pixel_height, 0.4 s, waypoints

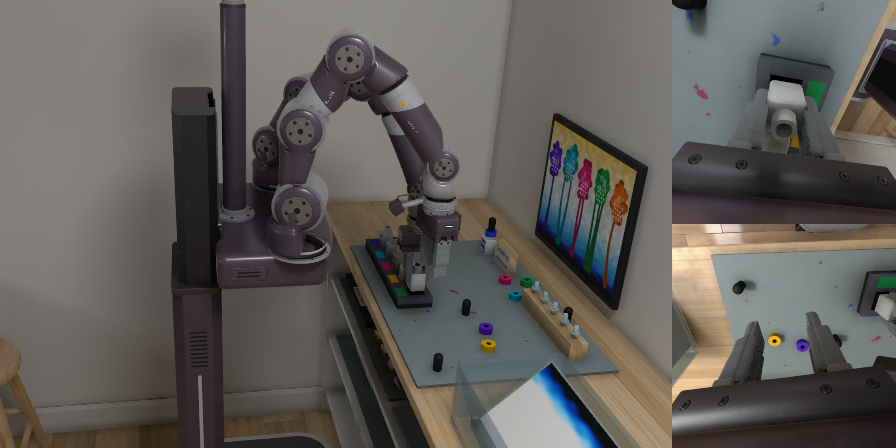R 228 694 1413, 0 100 0, -33 0 94, 46. L 224 821 1614, 0 100 0, -98 0 -18, 34. Base. Camera 898, 2 40 92, 100 -4 0

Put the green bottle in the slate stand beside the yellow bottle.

R432264205 L415278068500500500490 B500500500
